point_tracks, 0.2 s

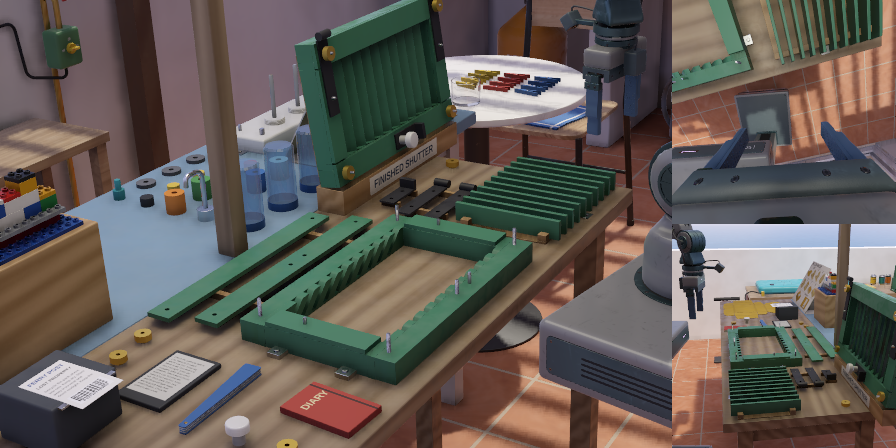R 437 -168 1766, 6 91 40, 69 -33 64, 98. Base. Camera 1608, -6 -91 -40
0: (614.9, 41.9, 1.718)
1: (591.4, 126.6, 1.728)
2: (631.4, 106.6, 1.804)
base: (0.000, 0.000, 0.000)

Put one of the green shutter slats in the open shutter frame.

0: (596.8, 55.7, 1.748)
1: (581.4, 135.5, 1.770)
2: (606.8, 121.9, 1.822)
